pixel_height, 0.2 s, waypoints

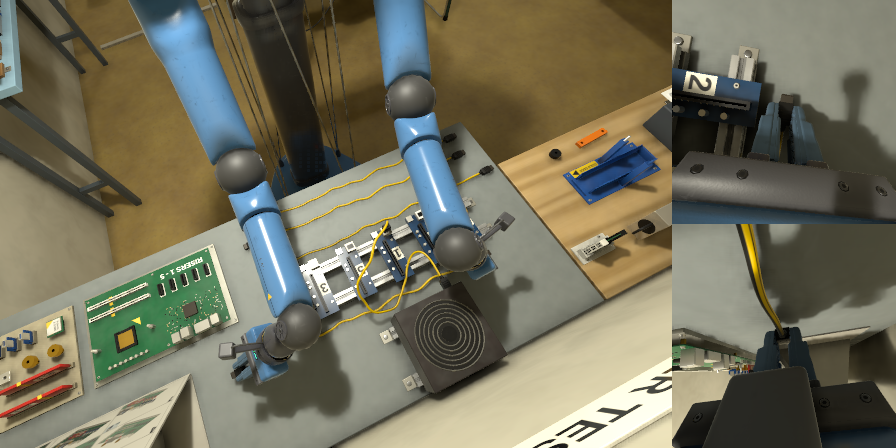R -240 743 7, -63 72 -29, 42 0 -91, 15. L 277 743 242, 48 85 22, 42 0 -91, 15. Base. Camera 777, -6 91 40, 100 7 0

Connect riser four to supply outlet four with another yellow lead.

R239366065497502497485 L480252066500505501485 B500500500
